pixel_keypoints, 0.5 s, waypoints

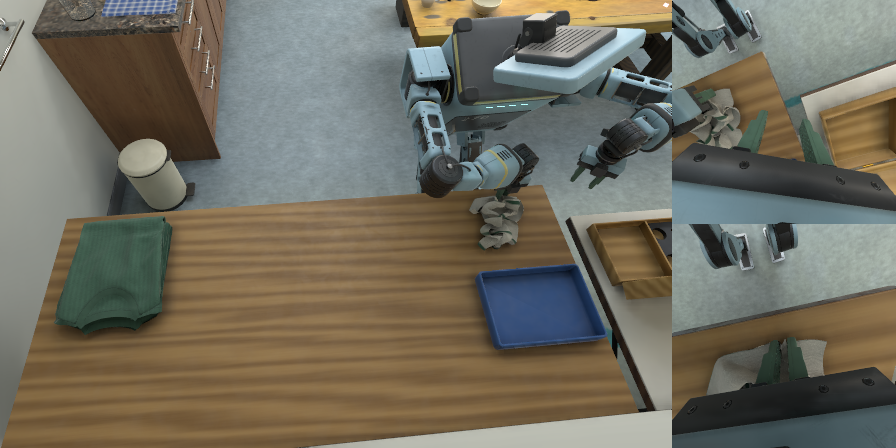R 592 -104 1391, 6 48 87, 99 -13 1, 11. L 784 -136 1234, -1 49 87, 88 42 -23, 45. Base. Camera 1172, 1 -49 -87

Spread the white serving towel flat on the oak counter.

R674427501660456501666456501 L767399500 B500500500
